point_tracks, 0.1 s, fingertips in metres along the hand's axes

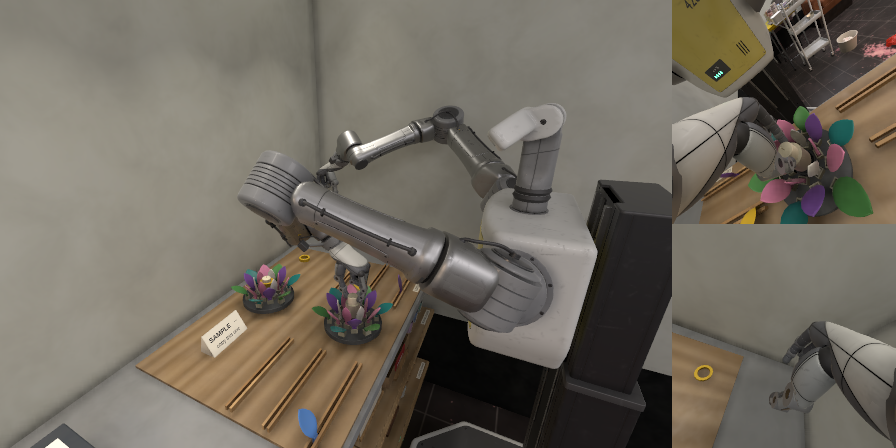R -35 -117 1308, 3 92 38, -73 -24 64, 34, tips 13 16 134, 16 86 135, 7 48 80, -11 44 71. L 45 197 906, 3 92 38, -88 -16 44, 11, tips 16 -33 134, 17 -71 135, 7 -49 68, -11 -47 60. Base. Camera 641, -3 -92 -38
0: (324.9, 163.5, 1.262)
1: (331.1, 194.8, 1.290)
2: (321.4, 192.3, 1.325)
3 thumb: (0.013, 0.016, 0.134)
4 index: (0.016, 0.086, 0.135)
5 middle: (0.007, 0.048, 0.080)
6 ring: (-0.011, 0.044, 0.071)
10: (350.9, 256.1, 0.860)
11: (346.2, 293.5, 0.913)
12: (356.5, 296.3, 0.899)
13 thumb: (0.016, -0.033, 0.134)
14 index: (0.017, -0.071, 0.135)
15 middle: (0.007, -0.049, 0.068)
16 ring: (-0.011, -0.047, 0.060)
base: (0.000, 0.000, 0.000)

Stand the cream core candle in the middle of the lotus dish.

0: (324.9, 163.5, 1.262)
1: (331.1, 194.8, 1.290)
2: (321.5, 192.3, 1.325)
4 index: (0.016, 0.085, 0.135)
5 middle: (0.007, 0.048, 0.079)
10: (350.6, 256.9, 0.861)
11: (347.7, 294.7, 0.911)
12: (354.3, 296.6, 0.902)
13 thumb: (0.016, -0.043, 0.131)
14 index: (0.018, -0.062, 0.133)
15 middle: (0.007, -0.048, 0.068)
16 ring: (-0.011, -0.046, 0.060)
